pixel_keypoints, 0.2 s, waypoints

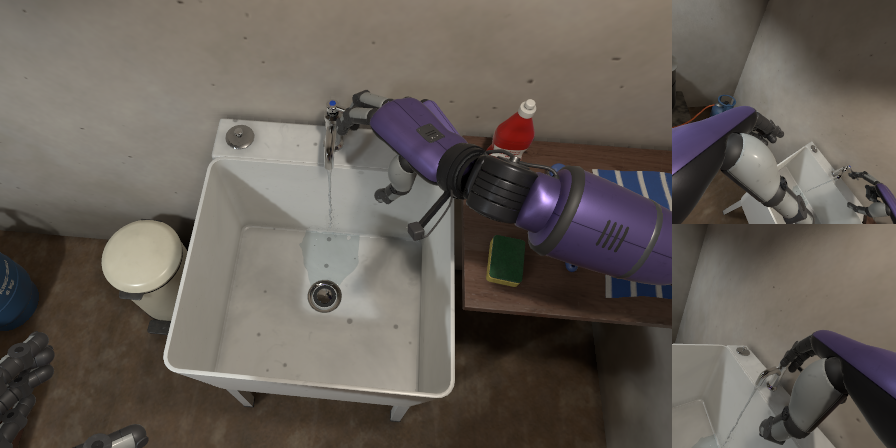R 62 -131 1050, -34 16 93, -43 -90 0, 128, tips 27 5 217, 41 159 219, 11 159 219, -17 70 116, -38 69 104. L -319 207 636, 60 -42 68, 80 40 -45, 168, tips 26 18 216, 37 -182 218, 7 -183 219, -22 -184 213, -49 -181 180. Camera 1319, -1 -43 -90

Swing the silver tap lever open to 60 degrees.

R555374500545453500513350501i500500500m499502500r500500500l501499500 L141855500288817500200691500
